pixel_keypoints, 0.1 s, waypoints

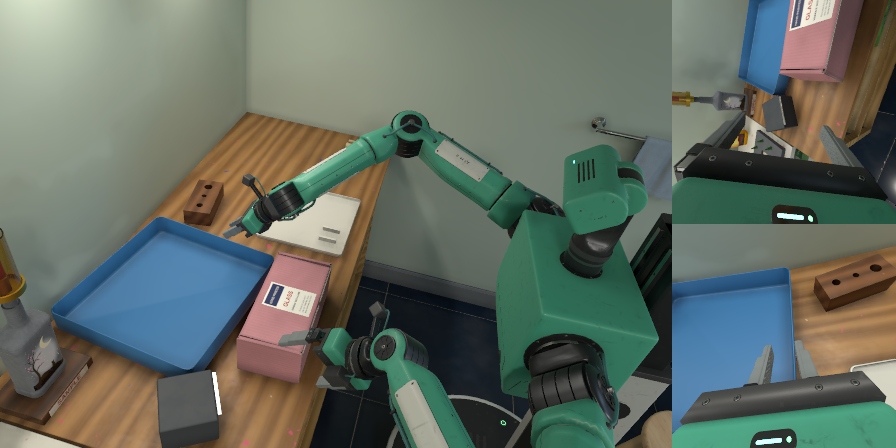R -284 15 1358, -77 36 52, 26 -57 78, 32. L -56 252 917, -75 21 63, 55 74 40, 110. Base. Camera 995, 11 -78 -62

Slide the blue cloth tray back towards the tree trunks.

R422481506388512510397495509 L519701495488738496448671496 B500500500
